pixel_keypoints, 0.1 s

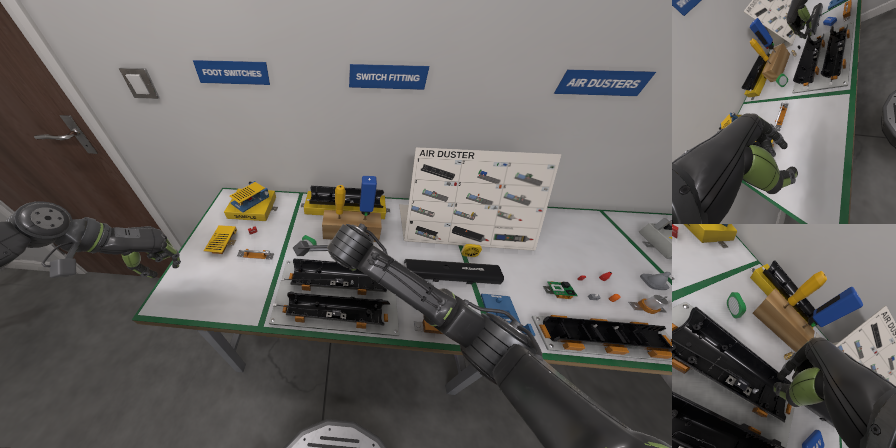R 46 105 663, 14 71 69, 9 -71 70, 0, tips 15 37 125, 16 57 125, 6 44 74, -10 40 66, -21 39 59. L -410 106 596, 0 71 70, -81 41 -42, 18, tips 15 -24 124, 15 -70 125, 6 -43 74, -10 -40 66, -22 -39 60. Base. Camera 636, 0 -71 -70

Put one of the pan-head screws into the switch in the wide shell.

R513512503516565498515552507t500496499i499504500m500500500r500500500l500500501 L300513500317572498339558503t500501500i500500500m500500500r500500500l500500500 B500500500
